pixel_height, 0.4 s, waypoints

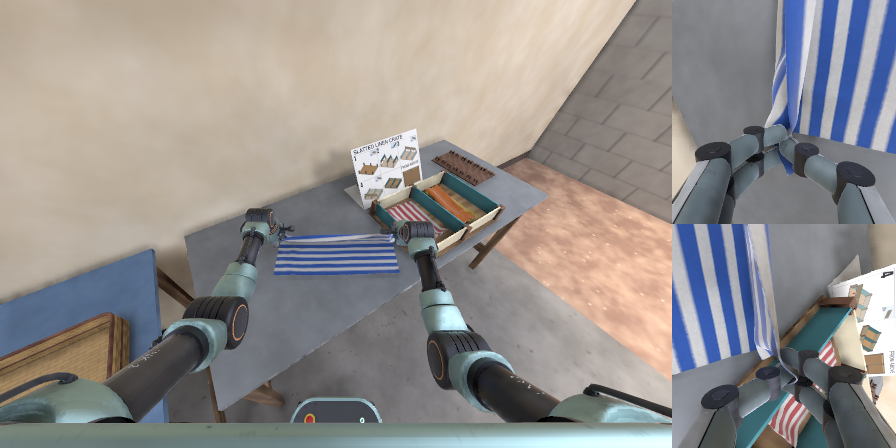R 231 676 560, -2 77 64, 0 -64 77, 0, tips 0 1 142, 12 4 148, -12 -2 146. L -225 708 564, 1 90 43, 0 43 -90, 0, tips 0 4 143, 12 -6 144, -12 -6 146. Base. Head 0 48. Camera 811, 0 74 67, 100 0 0

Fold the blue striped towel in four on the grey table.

R395246100498500499500t500521485i500475485m500482488 L278246079484500501500t500478486i500517491m500521489 B500500500
